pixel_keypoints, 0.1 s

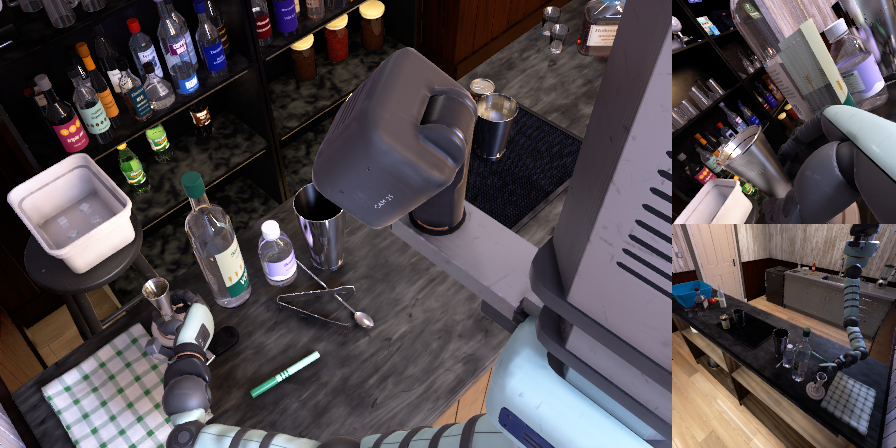R -319 155 1210, -70 -21 68, 63 -63 45, 27, tips 15 23 124, 22 66 126, 5 64 125, -12 59 121, -31 59 109. Base. Camera 1088, -8 -63 -77

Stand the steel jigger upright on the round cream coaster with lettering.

R367651500320638497344604502t500495500i501507499m500510500r499508500l498512500 B500500500
